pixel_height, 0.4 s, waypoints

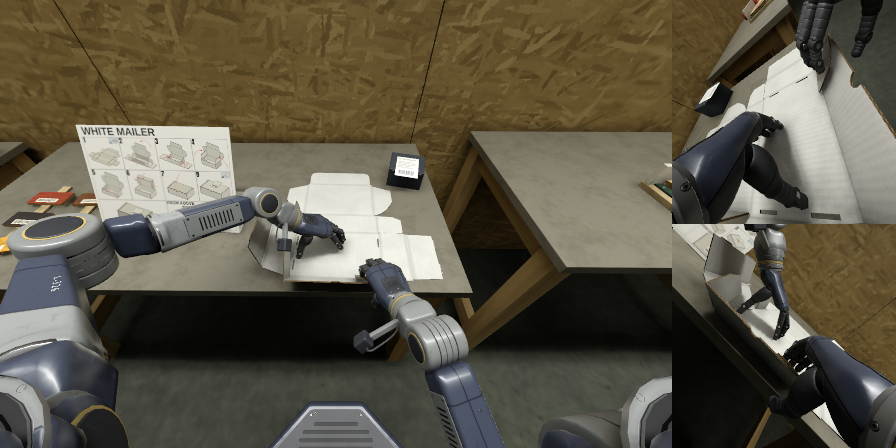R 82 552 293, -11 93 35, -29 -37 88, 54, tips 15 13 124, 21 83 125, 4 81 126, -12 82 122, -27 84 109. L -43 576 423, 3 100 1, -96 3 -29, 96, tips 15 15 122, 21 -106 124, 2 -113 124, -13 -107 121, -28 -102 104. Base. Head 0 48. Camera 590, 0 74 67, 100 0 0

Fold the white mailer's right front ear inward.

R372279044493500499499t500500500i500498501m500500500r500500500l500500499 L319253000497500503497t503492502i501500500m501510503l499498498 B500500500
